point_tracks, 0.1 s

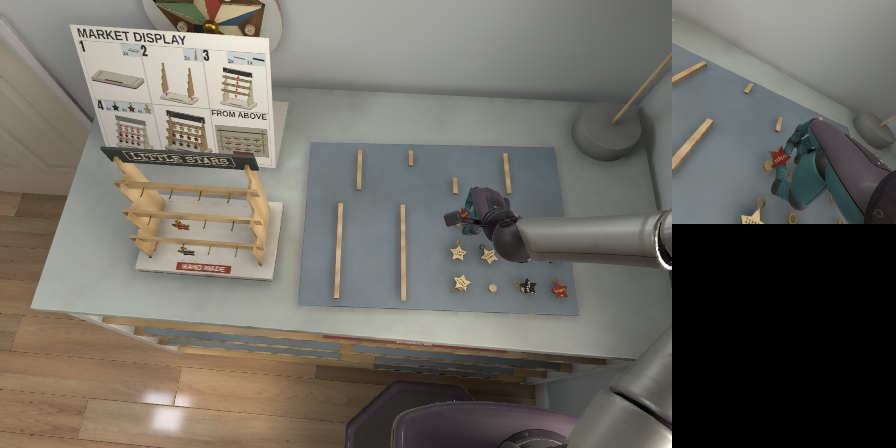R 282 -14 1025, -13 33 94, 19 -92 35, 8, tips 18 30 107, 18 62 107, 7 44 67, -10 42 59, -22 40 54. Base. Camera 988, -4 -38 -92
0: (489.3, 195.5, 0.913)
1: (464.3, 222.4, 1.020)
2: (465.6, 210.9, 1.030)
3: (0.018, 0.030, 0.107)
4: (0.018, 0.062, 0.107)
5: (0.007, 0.044, 0.067)
6: (-0.010, 0.042, 0.059)
7: (-0.022, 0.040, 0.054)
base: (0.000, 0.000, 0.000)

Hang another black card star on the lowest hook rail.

0: (483.1, 200.2, 0.930)
1: (457.9, 224.1, 1.039)
2: (458.5, 215.7, 1.046)
3: (0.018, 0.033, 0.105)
4: (0.019, 0.058, 0.106)
5: (0.007, 0.045, 0.065)
6: (-0.010, 0.042, 0.058)
7: (-0.022, 0.041, 0.052)
